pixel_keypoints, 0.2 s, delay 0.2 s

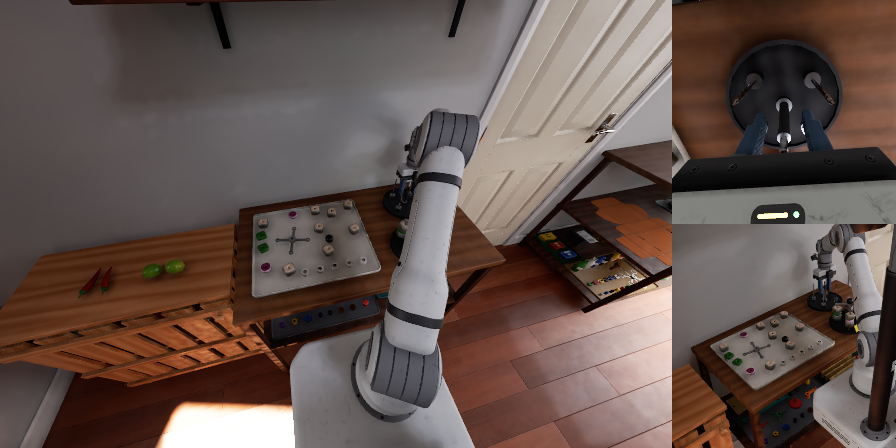R 291 -135 914, 0 67 74, 98 -16 15, 43. Base. Camera 1527, 0 -67 -74

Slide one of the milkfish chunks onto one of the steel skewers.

R579403479563444481578440481 B500500500
